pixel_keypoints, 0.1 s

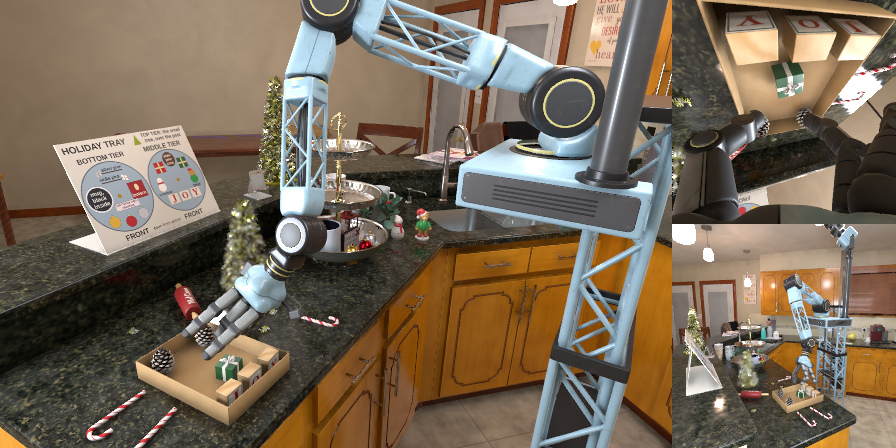R -225 237 1006, -56 78 29, -41 4 -91, 53, tips 0 -39 175, 30 125 157, 0 37 178, -30 125 157. Base. Camera 681, 1 -94 -35

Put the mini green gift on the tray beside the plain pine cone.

R423609502403663496386676501t500500500i500501499m500499500r500500500 B500500500
